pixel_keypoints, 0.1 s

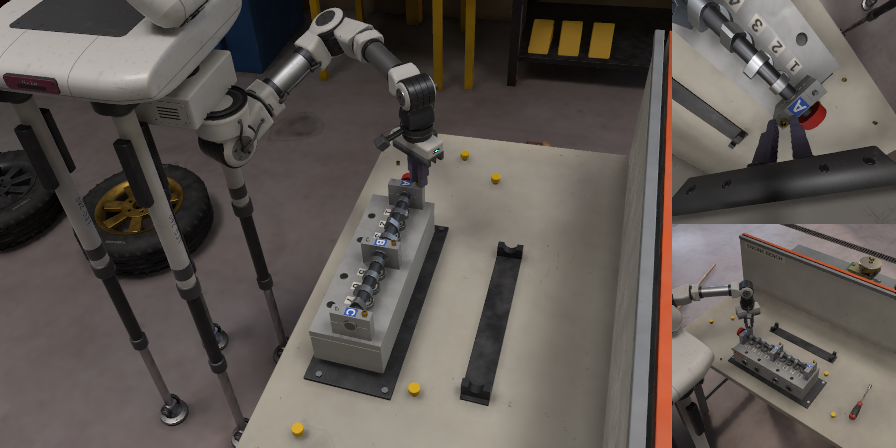R 183 -101 1527, 10 73 68, -61 -49 62, 17. Base. Camera 1997, -11 -73 -68

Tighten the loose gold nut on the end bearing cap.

R580365500585433505576429495
